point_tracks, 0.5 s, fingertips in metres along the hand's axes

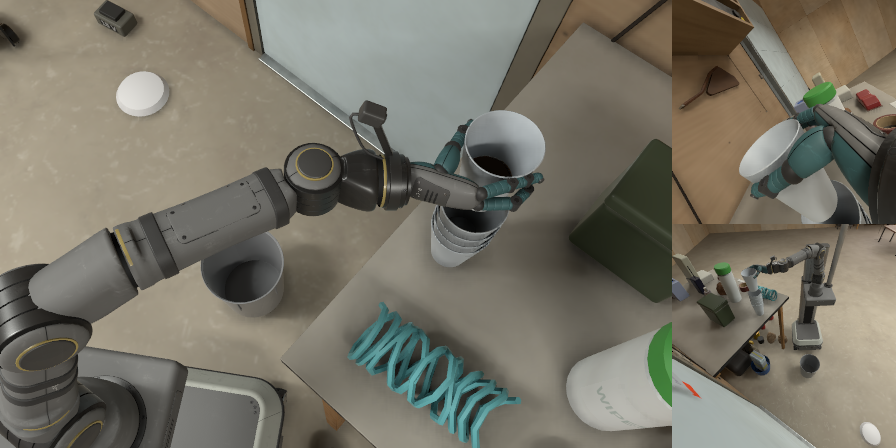R 188 -78 662, 77 -52 37, 63 70 -34, 80, tips 13 -10 103, 18 86 105, 3 79 106. Camera 1879, 0 -37 -93
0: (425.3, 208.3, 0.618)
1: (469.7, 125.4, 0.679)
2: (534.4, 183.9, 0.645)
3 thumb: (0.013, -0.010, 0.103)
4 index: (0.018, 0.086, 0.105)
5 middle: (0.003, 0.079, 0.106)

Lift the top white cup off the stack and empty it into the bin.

0: (376.2, 171.1, 0.633)
1: (434.6, 101.1, 0.691)
2: (483.2, 151.4, 0.660)
3 thumb: (0.013, -0.002, 0.104)
4 index: (0.018, 0.077, 0.108)
5 middle: (0.003, 0.075, 0.106)
